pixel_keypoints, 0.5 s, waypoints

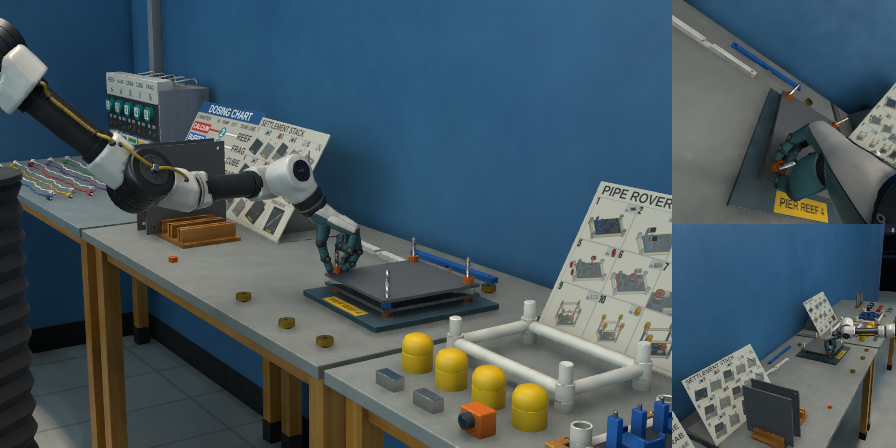R 4 84 2082, 0 98 22, 95 -7 30, 14, tips 15 30 124, 24 58 125, 6 59 125, -10 43 56, -22 42 51. Base. Camera 615, 0 -98 -22

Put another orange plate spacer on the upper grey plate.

R501476501488563499514561502t500492500i500512500m500511500r500498503l500498503 B500500500
